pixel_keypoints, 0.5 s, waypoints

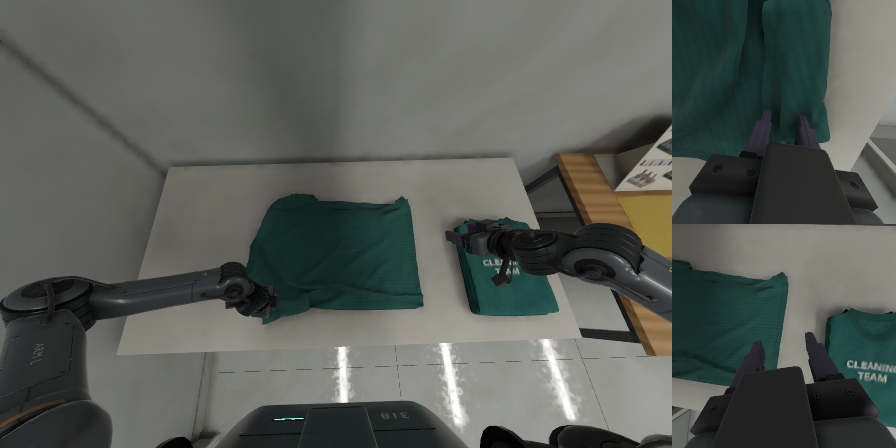R 349 24 625, -14 -14 98, 96 -28 10, 59. L -227 275 791, 0 36 93, -7 93 -36, 36. Base. Camera 866, 0 -36 -93

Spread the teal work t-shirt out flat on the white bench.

R659525500 L417613446429631450429600457 B500500500
